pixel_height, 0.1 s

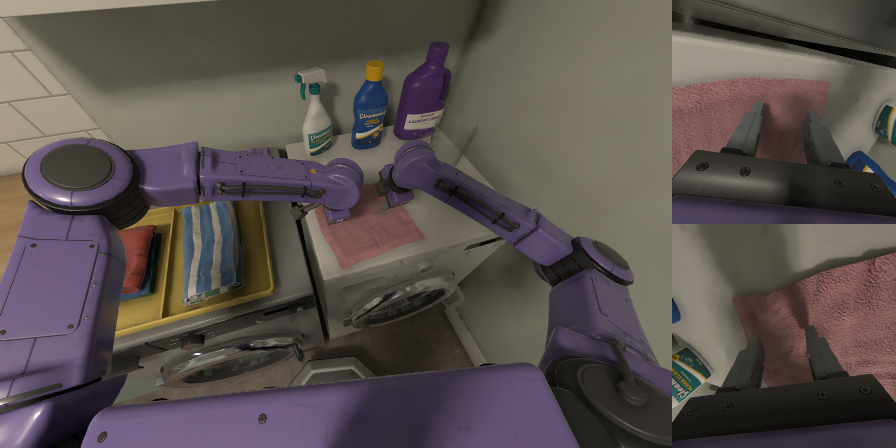R 133 512 451, -12 91 40, 25 42 -87, 50. L -16 512 401, -12 91 41, -26 -42 87, 48. Base. Head -5 55. Camera 561, 0 82 57, 100 0 0

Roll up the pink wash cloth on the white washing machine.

R390200055491499497503 L332215055491497497503 B500500500
